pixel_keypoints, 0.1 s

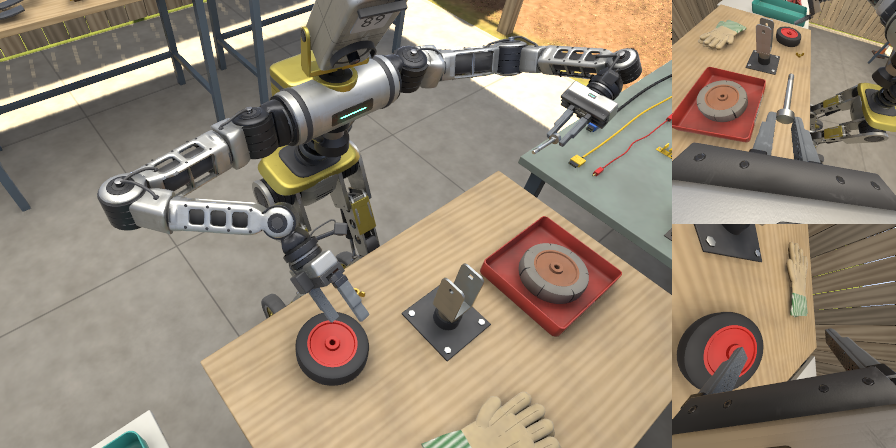R 17 165 850, 56 82 9, 43 -20 -88, 110. L 511 -201 1064, -66 74 10, -61 -62 49, 23. Base. Camera 918, 3 -63 -77

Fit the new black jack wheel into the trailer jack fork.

R466560501487641502517641495 L757309500716366495723372505 B500500500
